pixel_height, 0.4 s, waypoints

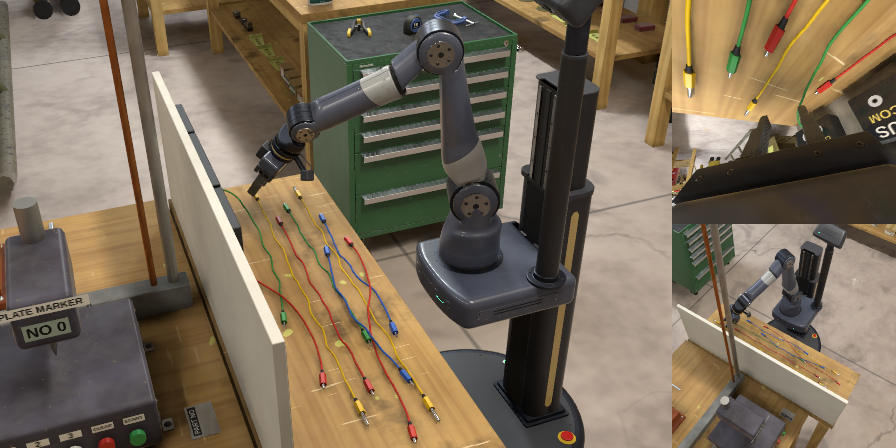R -212 968 1729, -53 82 23, -39 0 -92, 41. Base. Camera 1051, -2 53 85, 100 3 0

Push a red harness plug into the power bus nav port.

R226200068500528500500 B500500500
